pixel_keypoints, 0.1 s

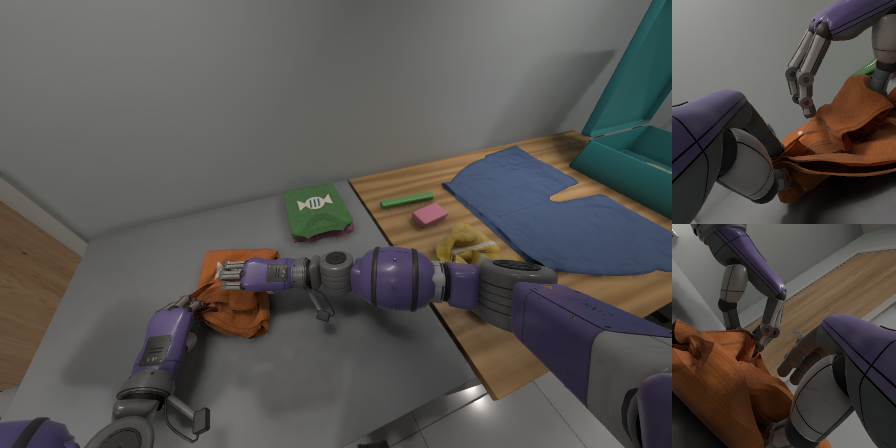R -210 134 498, -72 25 64, -69 -26 -67, 50, tips 15 14 124, 21 79 125, 4 79 125, -13 80 122. L -283 186 466, -16 4 99, 4 100 -4, 0, tips 12 -44 122, 18 -57 126, 3 -57 126, -13 -50 122. Base. Head -11 47. Camera 1283, 0 -68 -73

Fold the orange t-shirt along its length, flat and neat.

R434581499419590495392586504t501503500i500498500m500498500r500496500 Lt508475487i502521491m502511495 B500500500 E501500
